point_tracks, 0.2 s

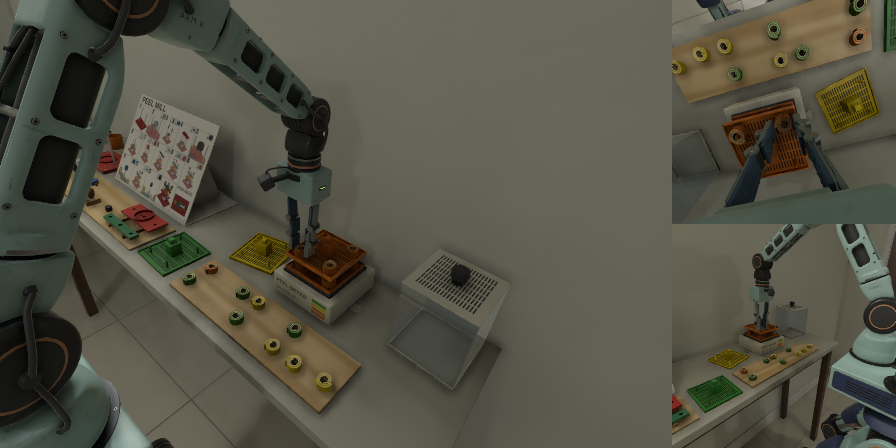R -74 41 785, -8 84 54, -78 -39 50, 32. Base. Camera 1401, 8 -84 -54
0: (302.4, 193.3, 0.721)
1: (309.7, 246.9, 0.772)
2: (292.3, 236.9, 0.798)
base: (0.000, 0.000, 0.000)

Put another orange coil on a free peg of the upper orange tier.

0: (302.3, 193.3, 0.720)
1: (311.7, 248.0, 0.769)
2: (290.4, 235.8, 0.801)
